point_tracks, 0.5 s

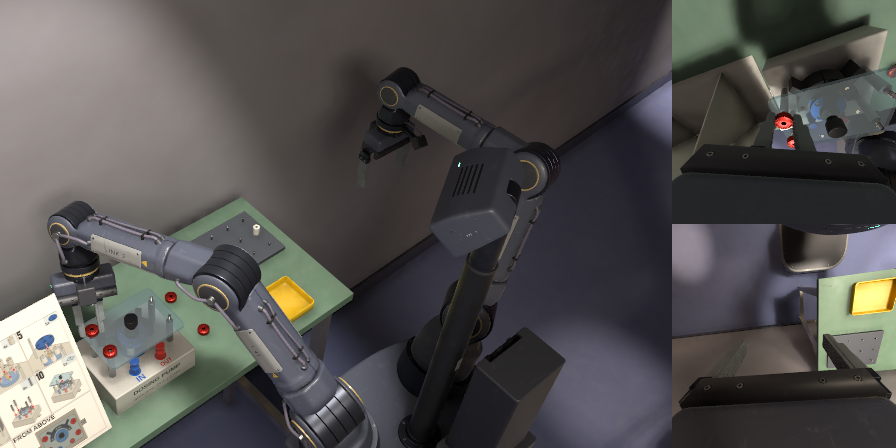R 100 -118 1868, -12 70 71, -73 42 -54, 110. L -466 197 1613, 0 88 48, 92 -19 34, 25. Base. Camera 1479, 12 -70 -71
0: (389.7, 127.0, 1.784)
1: (400.9, 158.3, 1.903)
2: (359.4, 180.9, 1.833)
10: (80.9, 272.7, 1.556)
11: (102.1, 323.7, 1.621)
12: (78.2, 329.1, 1.606)
base: (0.000, 0.000, 0.000)

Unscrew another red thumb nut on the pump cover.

0: (389.5, 127.0, 1.784)
1: (400.8, 158.3, 1.903)
2: (359.2, 180.9, 1.833)
10: (80.8, 272.7, 1.557)
11: (105.4, 322.8, 1.624)
12: (73.4, 329.6, 1.604)
base: (0.000, 0.000, -0.001)
